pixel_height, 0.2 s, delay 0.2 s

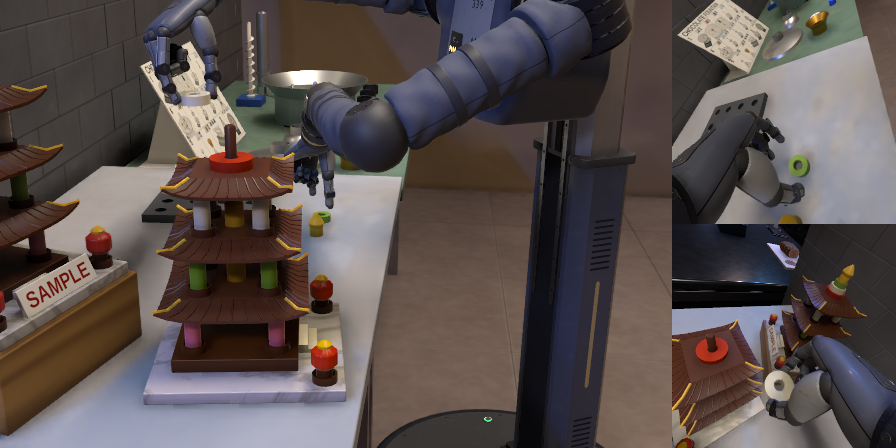R -189 221 1134, 19 96 -23, -77 0 -64, 24, tips 16 18 125, 15 71 126, 6 44 68, -10 41 60, -22 40 55. L -28 490 1532, 9 99 4, 41 0 -91, 42, tips 15 -8 124, 15 -86 125, 7 -43 74, -10 -40 66, -22 -39 59. Base. Camera 540, 0 34 94, 100 0 0

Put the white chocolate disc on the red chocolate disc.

R214090337499493500485t500506499i500494499m500500499l500500500 L320194050500500500499t500500500i500500500m500500500r500500501l500500500
